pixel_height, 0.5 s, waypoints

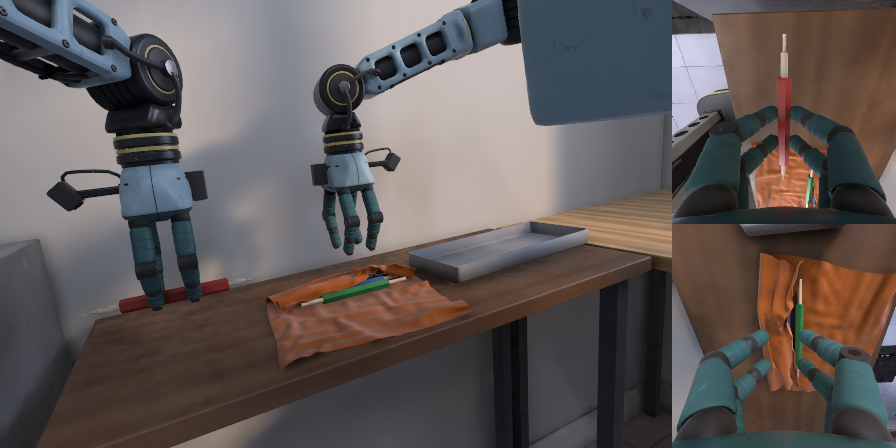R 12 135 577, 0 100 0, 38 0 -93, 30, tips 19 -23 131, 19 23 131, -19 23 131, -19 -23 131. L -189 125 393, 0 100 0, -38 0 93, 10, tips 19 13 131, 19 -13 131, -19 -13 131, -19 13 131. Base. Camera 216, -2 18 98, 99 11 0

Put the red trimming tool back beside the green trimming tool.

R427235084500500500499t500500500i500500500m500500500r500500500 L201283088500500500490t500493498i500514495m500515494r500488495 B500500500
